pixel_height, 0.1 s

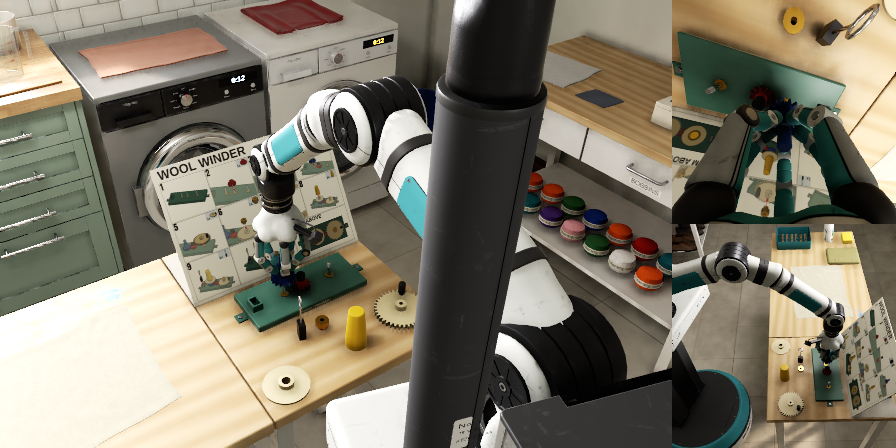R -112 862 1032, 1 100 0, -100 1 7, 18, tips 0 -16 146, 16 -5 146, 11 14 146, -10 14 146, -15 -5 147. Base. Camera 960, 0 59 81, 100 0 0

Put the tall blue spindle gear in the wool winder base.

R282266092500500500485t500509495i485503491m490487491r507489493l514506492
